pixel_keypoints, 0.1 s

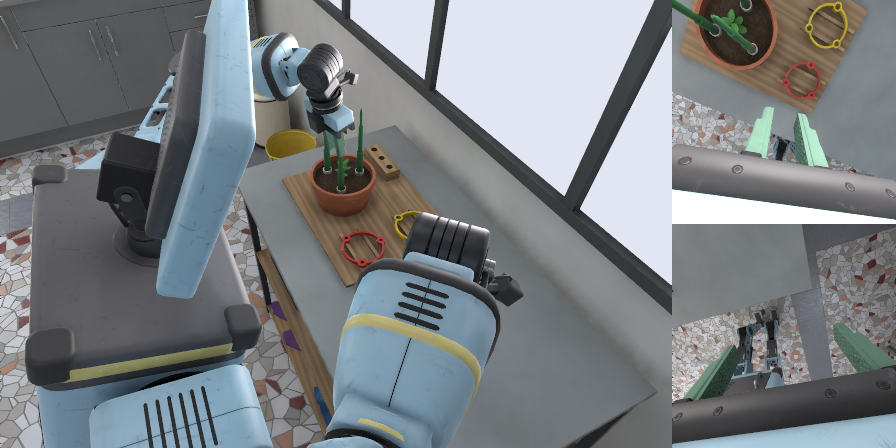R 106 174 597, 1 69 72, 39 66 -64, 110. L 0 -174 1067, 15 60 78, 61 57 -55, 26. Base. Camera 986, -1 -69 -72

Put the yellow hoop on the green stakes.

R593622501 L491321501 B504484508
